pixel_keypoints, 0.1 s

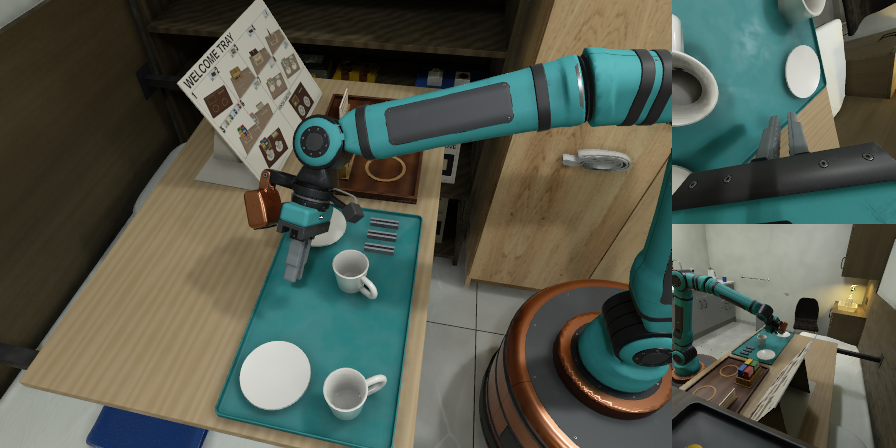R -72 83 773, -24 95 20, -35 10 -93, 12. Camera 727, -4 -67 -74

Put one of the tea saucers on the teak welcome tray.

R463527491455629476448636474
